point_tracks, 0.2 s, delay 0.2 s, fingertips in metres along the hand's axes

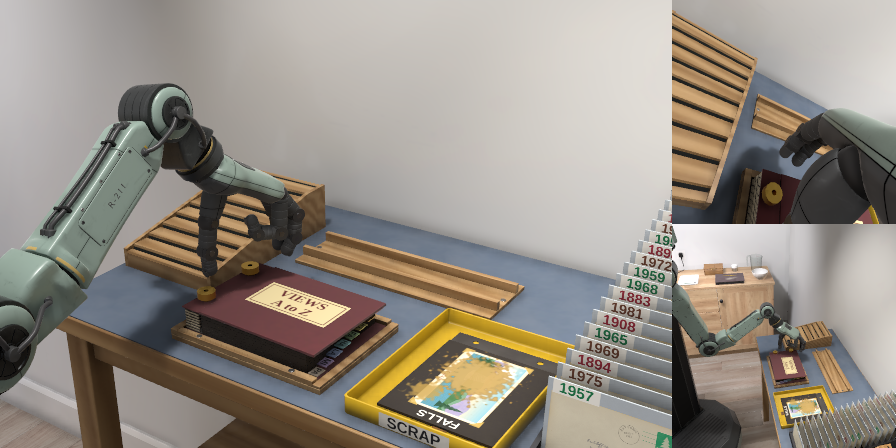R -122 39 1354, 2 91 41, 82 -25 52, 96, tips 19 -1 148, 31 114 150, 9 114 150, -13 48 80. Base. Camera 666, -2 -91 -41
0: (241.0, 170.1, 1.304)
1: (208.8, 262.9, 1.324)
2: (282.0, 240.3, 1.384)
3 thumb: (0.019, -0.001, 0.148)
4 index: (0.031, 0.114, 0.150)
5 middle: (0.009, 0.114, 0.150)
6 ring: (-0.013, 0.048, 0.080)
base: (0.000, 0.000, 0.000)

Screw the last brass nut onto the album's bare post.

0: (222.1, 142.4, 1.250)
1: (190.2, 240.7, 1.266)
2: (263.8, 216.5, 1.333)
3 thumb: (0.019, -0.001, 0.149)
